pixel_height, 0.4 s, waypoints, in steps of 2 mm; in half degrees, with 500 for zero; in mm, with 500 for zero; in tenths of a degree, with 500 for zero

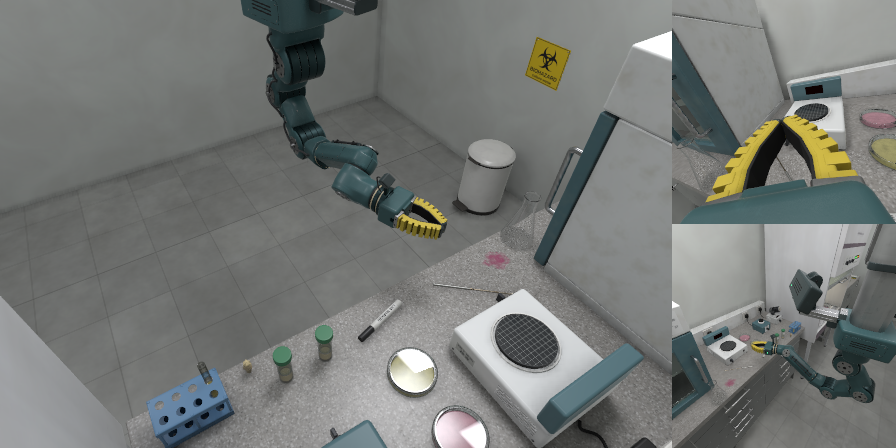R 210 639 631, 80 5 -59, -59 1 -80, 0. Base. Camera 1739, -1 70 71, 100 2 0

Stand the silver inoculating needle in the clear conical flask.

R447242531519487546512 B500500500
